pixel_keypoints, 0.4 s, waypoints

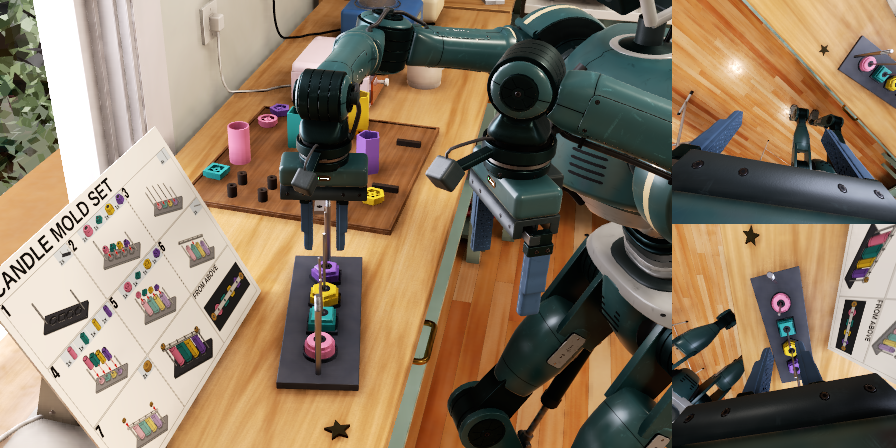R -15 21 1166, 0 85 53, -100 -2 3, 31. L 174 47 899, 0 86 52, -25 -50 83, 110. Base. Camera 786, 0 -86 -51

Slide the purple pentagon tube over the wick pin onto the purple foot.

R503330606523441601483441601 L678412500641517500692619500
